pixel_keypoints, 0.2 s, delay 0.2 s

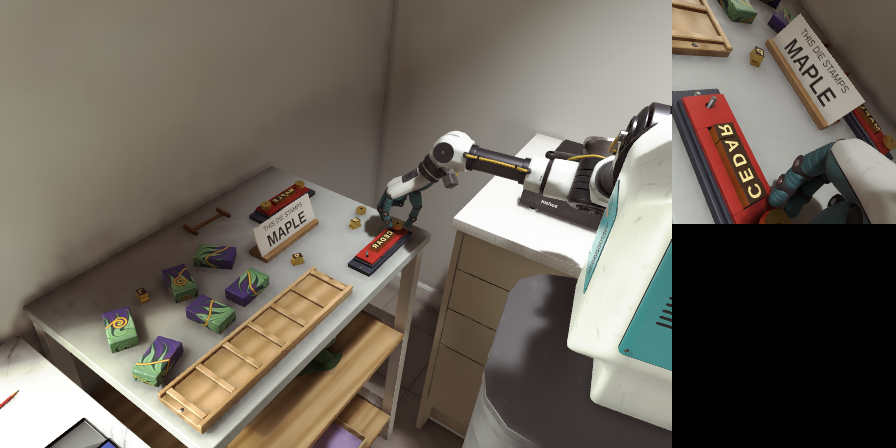R 152 -6 1307, -4 82 58, -100 -5 1, 29, tips 16 25 124, 24 69 126, 6 69 125, -10 40 66, -22 39 59. Base. Camera 1654, 4 -82 -58

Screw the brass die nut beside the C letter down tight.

R567433503568493509554500495t500500500i500500500m500500500r500500499l500500499 B500500500
